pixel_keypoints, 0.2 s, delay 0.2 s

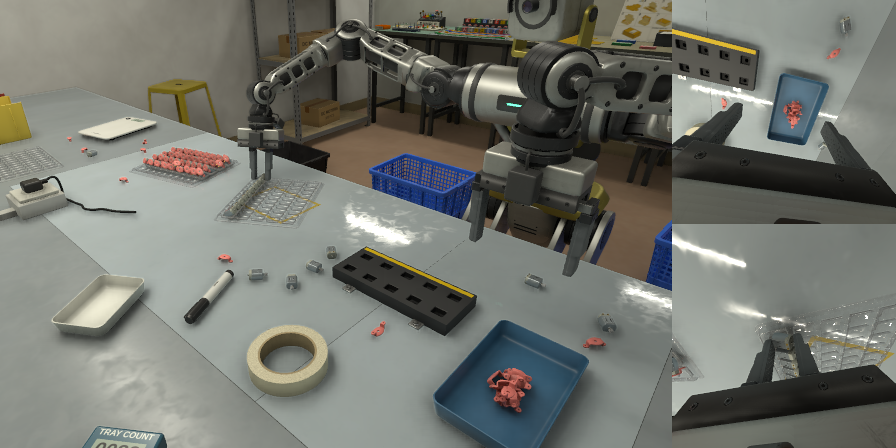R -198 -129 1206, -4 97 24, 98 9 -20, 27. L 232 28 573, 2 88 48, 73 32 -60, 110. Base. Camera 486, -2 -88 -48

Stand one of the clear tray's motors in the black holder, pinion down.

R425357500421426498428427503 L701397500 B500500500
